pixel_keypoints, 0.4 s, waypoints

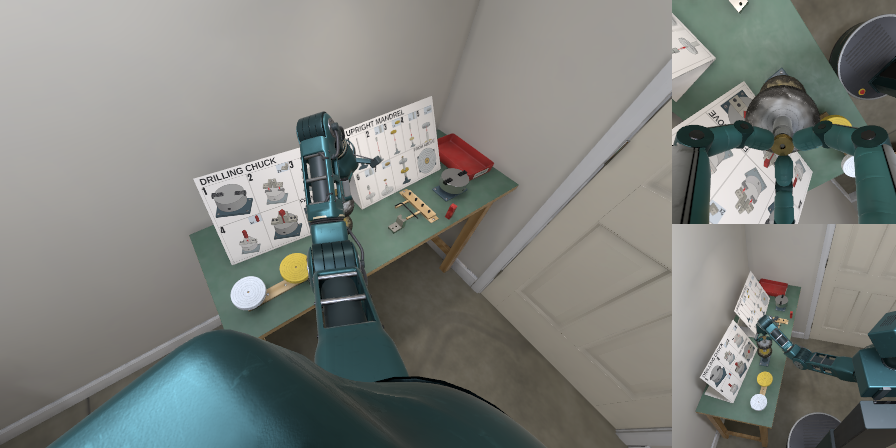R 4 -82 768, 0 61 79, -60 63 -49, 22, tips 0 -20 136, 16 9 136, -16 10 136. Base. Head 46 52. Camera 825, 0 -61 -79

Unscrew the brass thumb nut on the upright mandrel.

R501400500506452488494453512t500503501i498499501m502499501 B500500500
